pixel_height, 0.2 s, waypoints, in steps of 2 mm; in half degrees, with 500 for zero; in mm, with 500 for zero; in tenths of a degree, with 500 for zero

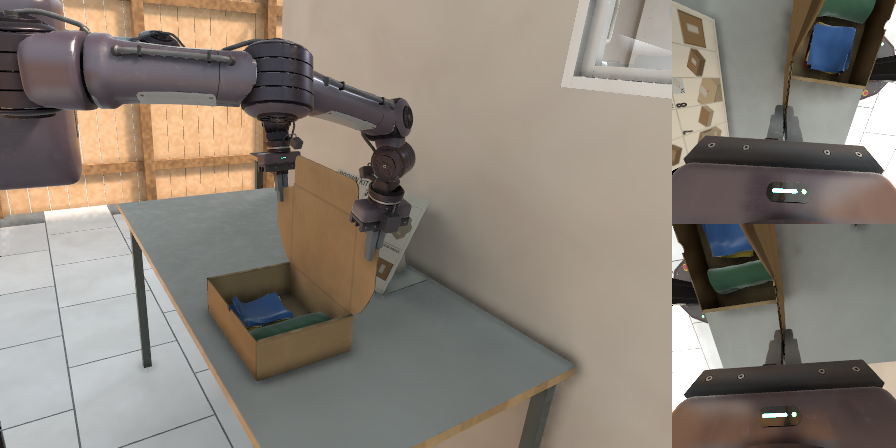R 97 392 902, -10 98 17, 87 0 49, 3. L -124 391 1255, 11 98 -16, -82 0 -57, 2. Base. Camera 1461, 2 34 94, 100 -6 0

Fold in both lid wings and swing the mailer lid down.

R369253535500509500501 L280196535500491500501 B500500500
